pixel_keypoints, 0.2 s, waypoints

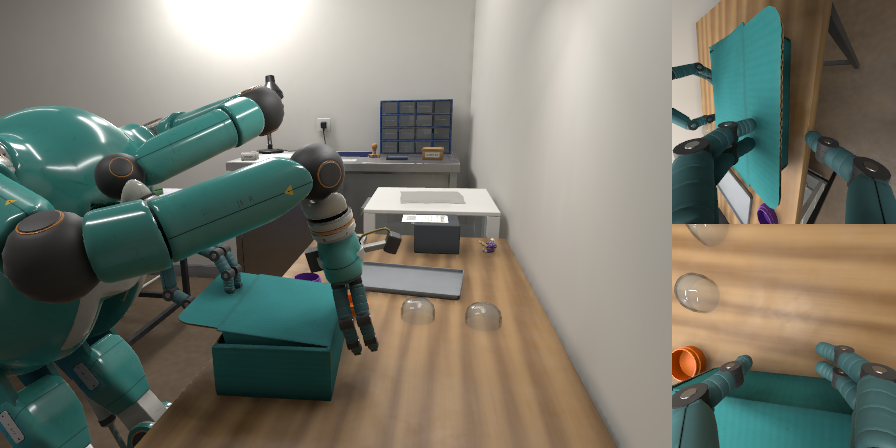R 38 144 681, 27 89 36, -2 38 -93, 69, tips 0 -44 145, 12 42 146, -12 43 146. L -190 112 733, 61 79 -1, -76 59 28, 53, tips 0 32 145, 12 -38 146, -12 -40 146. Base. Camera 363, -2 -97 -24

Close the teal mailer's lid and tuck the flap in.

R503539500524622503526677497t500500500i500500500m500501500 L330515502358627502393587501t500501501i500502500m500496500 B500500500
